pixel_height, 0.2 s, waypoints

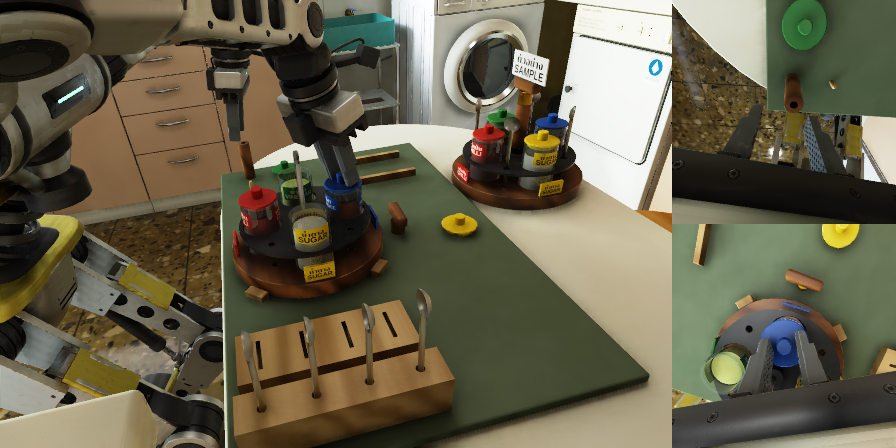R -14 270 560, 20 96 19, 69 0 -73, 25. L -217 287 821, -13 99 -1, 5 0 -100, 46. Base. Camera 400, -4 53 84, 100 8 0

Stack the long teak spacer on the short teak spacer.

R340155156500500500500 L240130110501500486500 B500500500
